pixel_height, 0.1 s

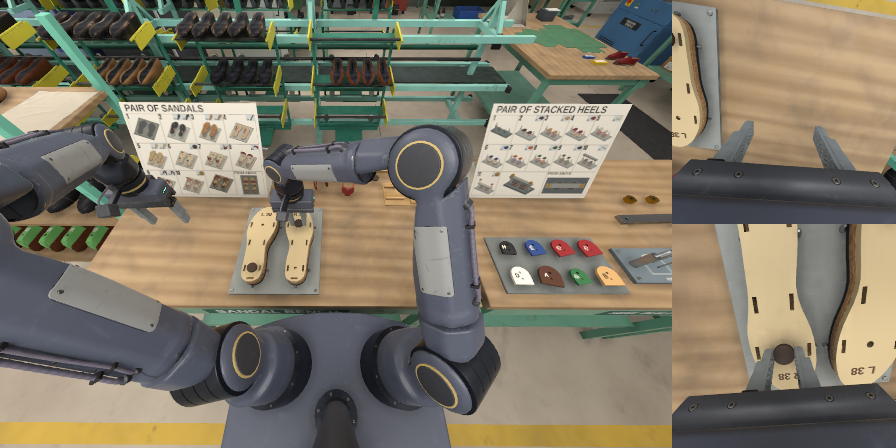R -114 562 387, 0 100 0, -100 0 1, 26. L -437 479 338, 0 100 0, -100 0 -4, 76. Base. Head 0 56. Camera 626, 0 83 56, 100 0 0

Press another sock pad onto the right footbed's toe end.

R297221058500499501474 L168217147500500500500 B500500500
